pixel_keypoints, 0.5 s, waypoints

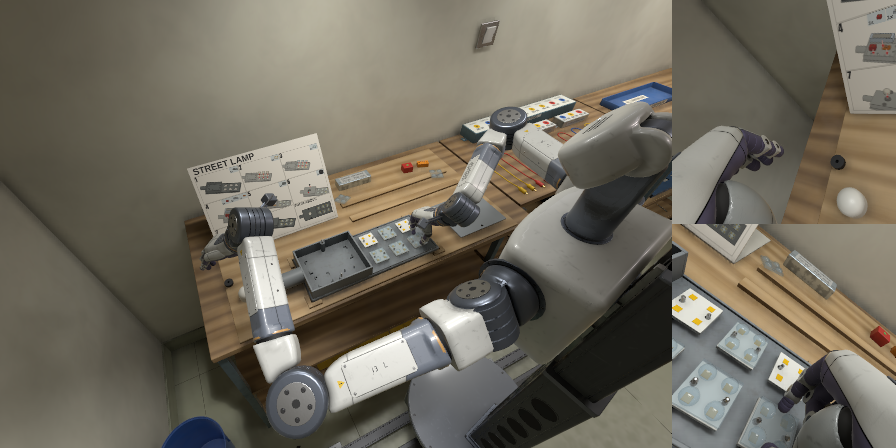R 263 38 1054, -2 71 71, -43 -64 63, 19, tips 15 23 124, 15 69 125, 6 45 63, -10 43 56, -22 42 51. L -252 101 818, 3 69 73, 94 23 -26, 96, tips 15 12 123, 21 -106 124, 4 -106 125, -13 -107 122, -28 -104 102. Base. Camera 854, -4 -69 -72

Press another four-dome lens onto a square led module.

R587481513582525517578518508t501515496i502487497m500500500r500500500l501500501 L385511500 B500500500
